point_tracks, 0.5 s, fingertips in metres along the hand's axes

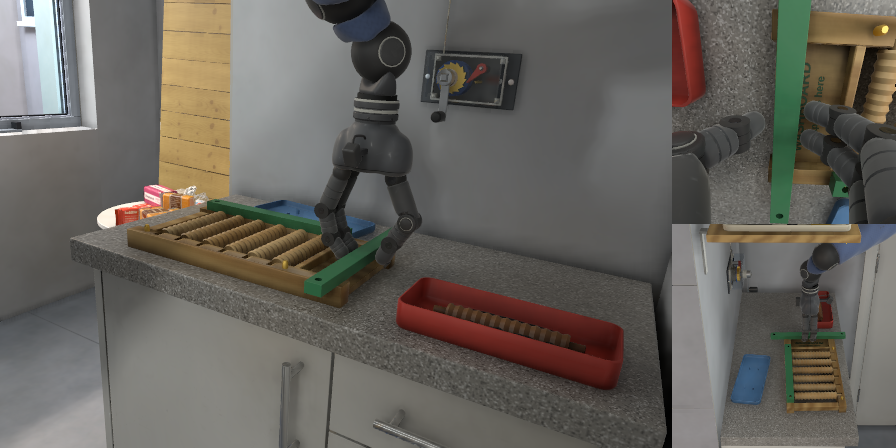R 41 33 732, -6 96 29, -88 -19 43, 36, tips 0 -30 176, 15 28 178, -15 28 178. Base. Camera 291, 7 -96 -29
0: (370.7, 162.5, 0.698)
1: (381.7, 250.2, 0.720)
2: (346.3, 242.1, 0.744)
3 thumb: (0.000, -0.030, 0.176)
4 index: (0.015, 0.028, 0.178)
5 middle: (-0.015, 0.028, 0.178)
base: (0.000, 0.000, 0.000)

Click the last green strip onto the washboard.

0: (370.6, 164.3, 0.699)
1: (371.6, 249.4, 0.728)
2: (356.2, 245.9, 0.739)
3 thumb: (0.000, -0.005, 0.169)
4 index: (0.015, 0.006, 0.173)
5 middle: (-0.015, 0.006, 0.172)
